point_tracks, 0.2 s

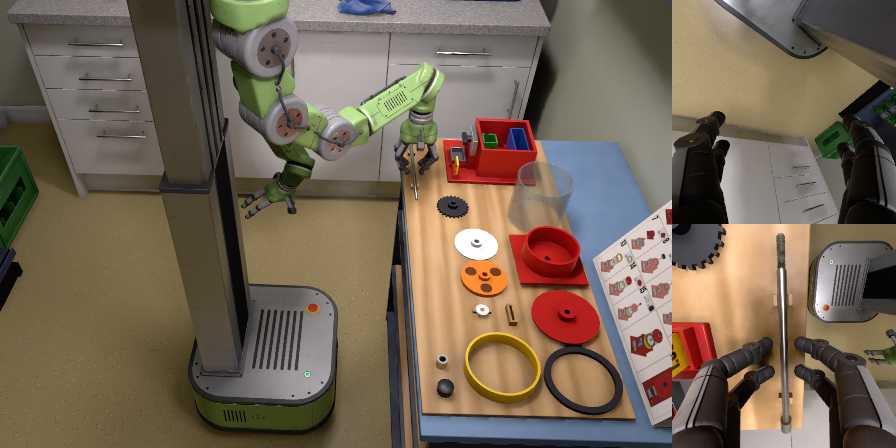R 207 -154 1669, -2 71 70, -100 -3 0, 23, tips 19 -20 146, 18 20 146, -18 20 146, -18 -19 146. L -214 -54 1980, -44 44 79, -82 17 -55, 126, tips 18 74 147, 18 -74 147, -18 -74 147, -18 74 147. Base. Camera 1939, 1 -71 -70
0: (418.1, 127.4, 1.585)
1: (421.2, 164.8, 1.669)
2: (404.9, 164.4, 1.669)
3: (0.019, -0.020, 0.146)
4: (0.018, 0.020, 0.146)
5: (-0.018, 0.020, 0.146)
6: (-0.018, -0.019, 0.146)
10: (281.0, 187.3, 1.886)
11: (246.1, 209.4, 1.940)
12: (286.9, 202.1, 2.021)
13: (0.018, 0.074, 0.147)
14: (0.018, -0.074, 0.147)
15: (-0.018, -0.074, 0.147)
16: (-0.018, 0.074, 0.147)
base: (0.000, 0.000, 0.000)

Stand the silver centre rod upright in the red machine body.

0: (417.5, 130.1, 1.591)
1: (420.8, 167.2, 1.675)
2: (404.5, 166.8, 1.675)
6: (-0.018, -0.020, 0.146)
10: (281.0, 187.3, 1.886)
11: (246.0, 209.4, 1.940)
12: (286.9, 202.1, 2.021)
